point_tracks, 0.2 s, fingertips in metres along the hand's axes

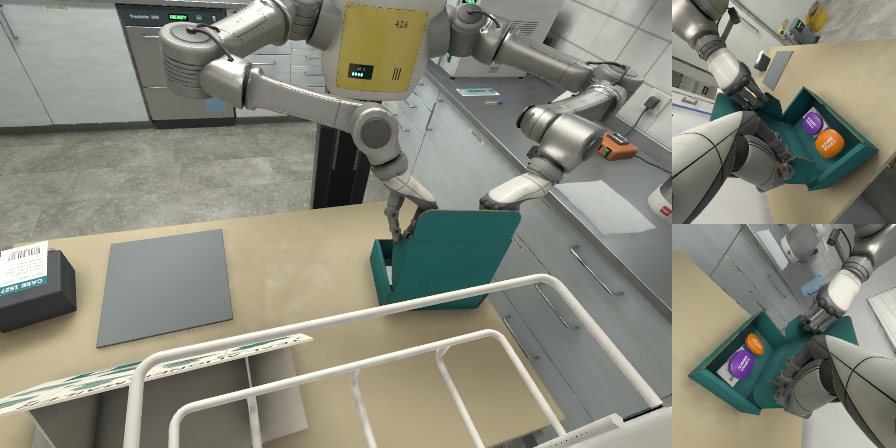R 132 30 698, -17 90 40, 98 12 16, 0, tips 17 43 133, 23 56 134, 8 56 135, -11 56 131. L 332 32 729, 2 90 43, 99 -8 13, 0, tips 17 -44 133, 24 -57 135, 6 -57 135, -11 -57 131. Base. Camera 686, 12 -69 -72
0: (416.6, 181.1, 0.650)
1: (395.9, 237.3, 0.696)
2: (405.3, 238.4, 0.700)
3 thumb: (0.017, 0.043, 0.133)
4 index: (0.023, 0.056, 0.134)
5 middle: (0.008, 0.056, 0.135)
6 ring: (-0.011, 0.056, 0.131)
10: (504.3, 183.5, 0.678)
11: (497.8, 237.6, 0.731)
12: (489.0, 238.5, 0.728)
13 thumb: (0.017, -0.044, 0.133)
14 index: (0.024, -0.057, 0.135)
15 middle: (0.006, -0.057, 0.135)
16 ring: (-0.011, -0.057, 0.131)
base: (0.000, 0.000, 0.000)

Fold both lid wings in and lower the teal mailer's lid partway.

0: (408.5, 178.3, 0.691)
1: (392.3, 235.2, 0.718)
2: (401.5, 236.3, 0.720)
3 thumb: (0.016, 0.075, 0.116)
4 index: (0.021, 0.039, 0.126)
5 middle: (0.005, 0.045, 0.129)
6 ring: (-0.011, 0.048, 0.128)
10: (493.1, 180.8, 0.717)
11: (492.6, 235.8, 0.751)
12: (484.0, 236.6, 0.748)
13 thumb: (0.018, -0.078, 0.115)
14 index: (0.020, -0.035, 0.123)
15 middle: (0.006, -0.048, 0.130)
16 ring: (-0.011, -0.048, 0.127)
base: (0.000, 0.000, 0.001)
